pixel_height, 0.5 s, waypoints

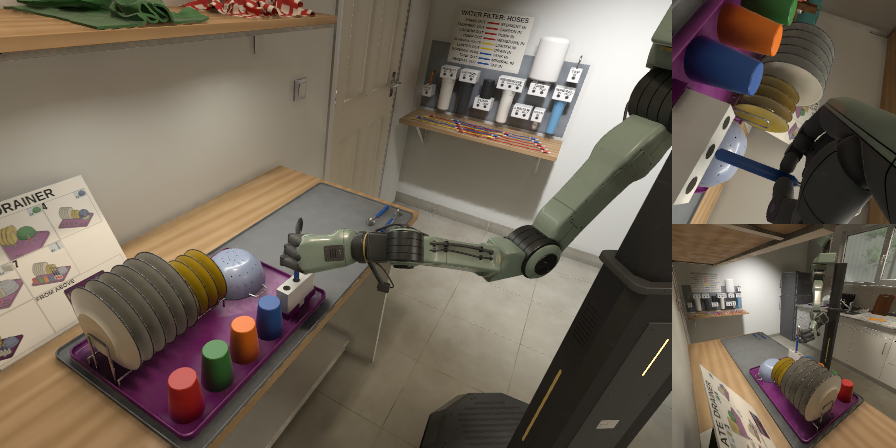R -45 549 779, -53 35 77, -83 -3 -55, 0, tips 22 42 129, 25 68 131, 8 53 81, -13 50 72. Base. Camera 726, 5 52 85, 100 -9 0

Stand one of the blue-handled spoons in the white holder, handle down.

R294255157500497500501t500502499i501497498m500500500r500501500 B500500500
